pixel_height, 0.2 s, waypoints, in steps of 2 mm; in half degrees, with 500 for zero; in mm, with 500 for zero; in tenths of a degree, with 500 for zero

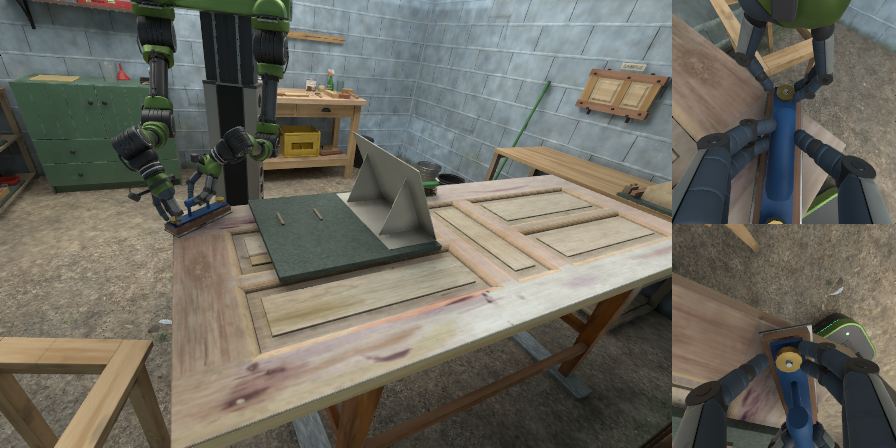R -455 518 835, 10 99 14, -81 0 59, 33, tips 0 -25 145, 12 24 146, -12 25 146. L -415 485 912, -31 77 -55, -86 2 51, 19, tips 0 18 144, 12 -16 145, -12 -19 146. Base. Camera 1373, 5 51 86, 100 -10 0

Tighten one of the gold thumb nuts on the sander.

R173218426500499500503t500499500i500501500m500502501 L195200438502500500485t500474487i500520492m500523491 B500500500
